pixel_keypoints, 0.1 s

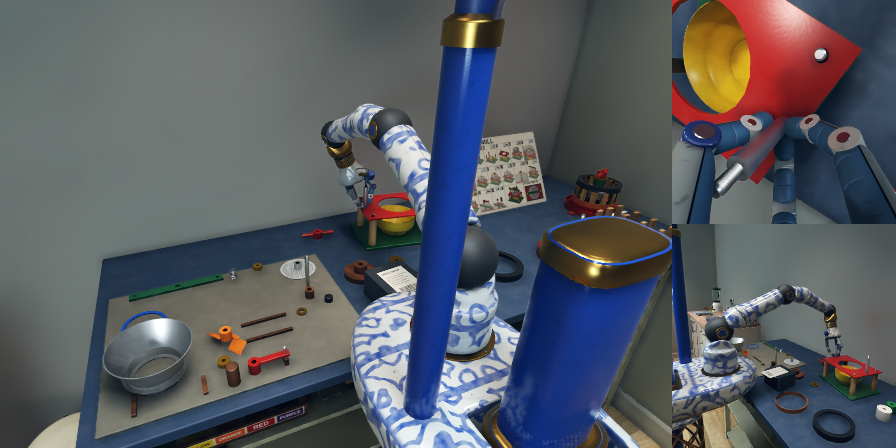R 87 -68 1323, 37 78 50, -90 44 -2, 8, tips 0 -19 146, 7 4 145, -6 4 145. Base. Camera 686, 0 -88 -47

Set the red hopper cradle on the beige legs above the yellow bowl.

R513422501529466500523470501t500509496i489493492m509495494
